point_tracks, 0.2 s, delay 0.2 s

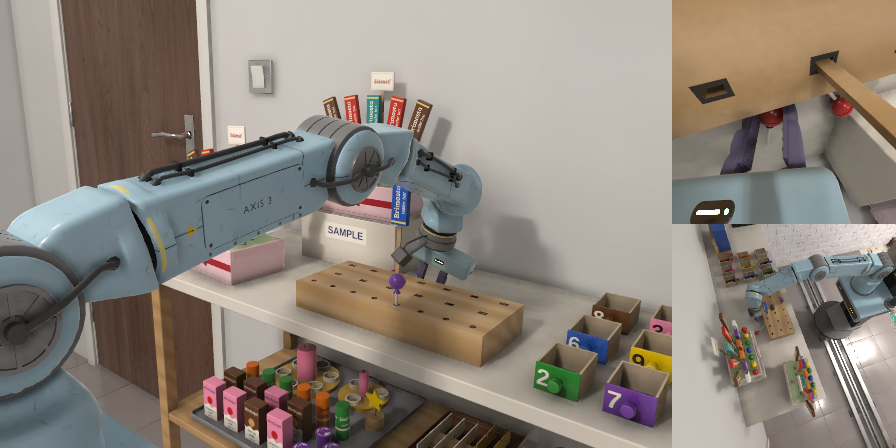R 159 109 1064, -19 86 47, -81 -41 42, 26. Base. Camera 391, 1 -97 -25
0: (438.7, 226.1, 1.008)
1: (431.8, 287.5, 1.054)
2: (410.1, 276.3, 1.074)
base: (0.000, 0.000, 0.000)

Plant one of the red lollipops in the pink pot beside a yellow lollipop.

0: (439.6, 209.2, 1.000)
1: (431.2, 271.1, 1.048)
2: (412.1, 261.5, 1.065)
